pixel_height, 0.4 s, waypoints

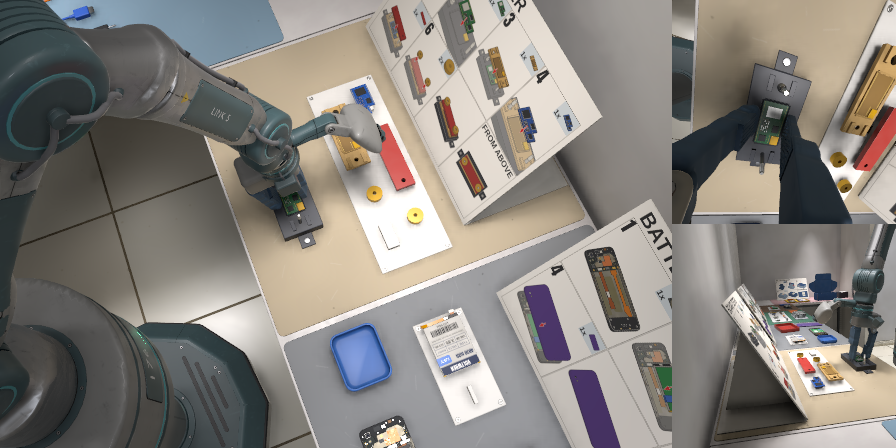R -85 1000 418, 15 99 7, 92 -16 36, 31. Camera 1033, -2 94 34, 100 2 0

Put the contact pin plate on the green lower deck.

R307163077500500500517
